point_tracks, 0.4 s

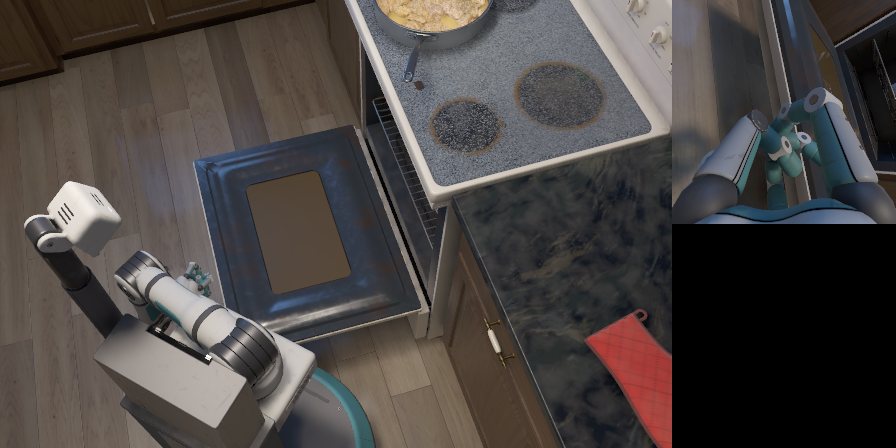R -402 155 2294, 47 -48 74, 87 40 -29, 3, tips 0 14 96, 3 -15 117, -1 -2 117, -10 -8 115, -10 -18 110. Camera 2332, -5 -52 -85
0: (182.5, 293.7, 2.206)
1: (203.4, 271.0, 2.298)
2: (209.5, 274.1, 2.291)
3: (0.000, 0.014, 0.096)
4: (0.003, -0.015, 0.117)
5: (-0.001, -0.002, 0.117)
6: (-0.010, -0.008, 0.115)
7: (-0.010, -0.018, 0.110)

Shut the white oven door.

0: (185.8, 299.4, 2.241)
1: (205.6, 276.4, 2.334)
2: (212.8, 280.1, 2.326)
3: (0.000, -0.004, 0.128)
4: (0.016, 0.000, 0.025)
5: (0.013, 0.007, 0.021)
6: (-0.010, 0.008, 0.020)
7: (-0.015, 0.005, 0.022)
